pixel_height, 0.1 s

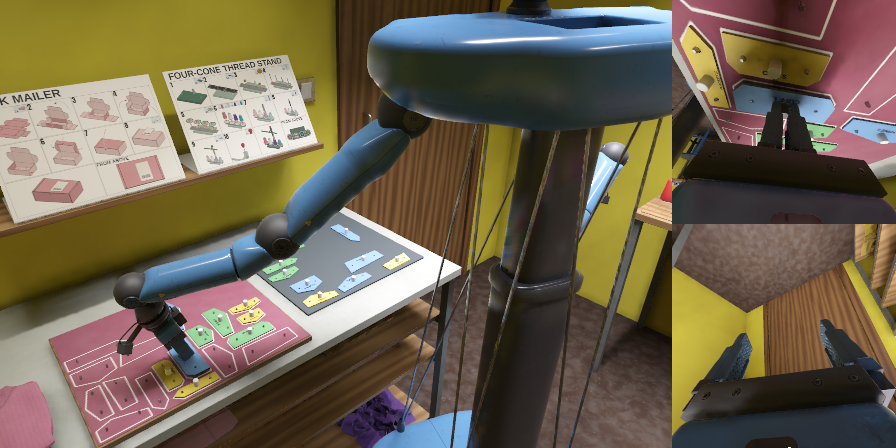R 728 674 1439, -17 82 54, -95 0 -30, 94. L -367 802 896, 28 94 22, -63 0 78, 11. Base. Camera 846, -1 46 89, 100 2 0

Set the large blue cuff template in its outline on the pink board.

R568197173 L184352040500500500489 B500500500
